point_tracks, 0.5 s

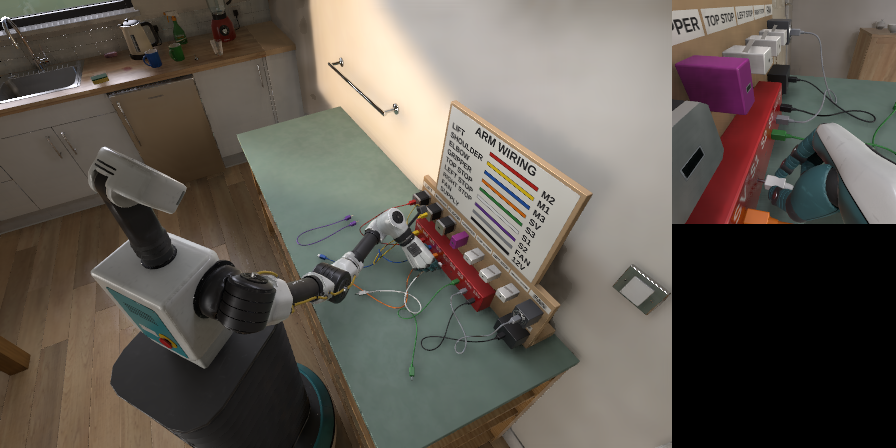R 340 137 1216, 63 45 64, 26 65 -71, 1, tips 16 35 125, 16 57 126, 7 45 63, -10 43 55, -22 42 51. Base. Camera 1039, -6 -69 -72
0: (418.4, 249.3, 1.140)
1: (434.0, 261.3, 1.224)
2: (436.9, 265.9, 1.209)
3: (0.016, 0.035, 0.125)
4: (0.016, 0.057, 0.126)
5: (0.007, 0.045, 0.063)
6: (-0.010, 0.043, 0.055)
7: (-0.022, 0.042, 0.051)
base: (0.000, 0.000, 0.000)

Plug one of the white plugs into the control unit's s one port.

0: (419.6, 248.5, 1.142)
1: (435.2, 260.7, 1.225)
2: (437.9, 265.1, 1.211)
3: (0.020, 0.060, 0.115)
4: (0.021, 0.031, 0.114)
7: (-0.022, 0.042, 0.050)
